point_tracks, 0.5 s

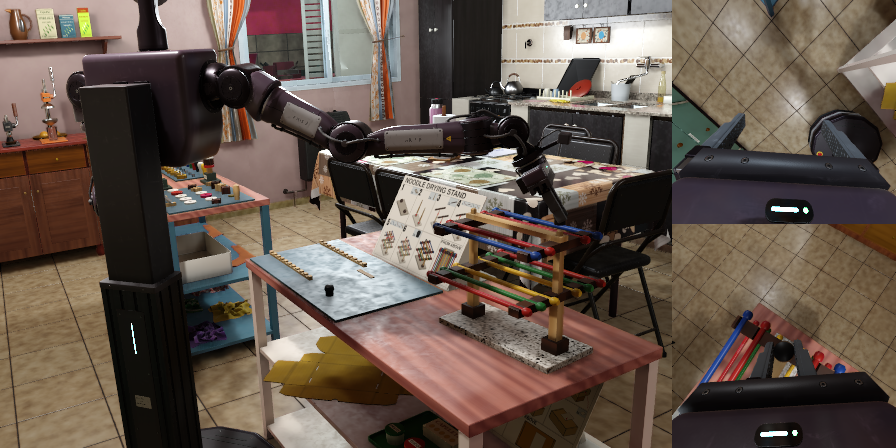R 487 -21 1380, 51 86 5, -36 27 -89, 27. L -734 -13 2175, 2 91 41, 94 13 -32, 110. Base. Camera 725, -5 -96 -27
0: (532.1, 165.7, 1.374)
1: (560.2, 210.5, 1.401)
2: (559.2, 216.2, 1.359)
10: (114.5, 186.5, 2.125)
11: (136.0, 221.8, 2.154)
12: (104.5, 216.9, 2.196)
base: (0.000, 0.000, 0.000)

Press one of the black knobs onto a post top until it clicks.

0: (532.4, 174.2, 1.378)
1: (560.0, 220.4, 1.394)
2: (559.6, 222.9, 1.376)
10: (114.5, 186.5, 2.126)
11: (136.1, 221.8, 2.154)
12: (104.5, 216.9, 2.196)
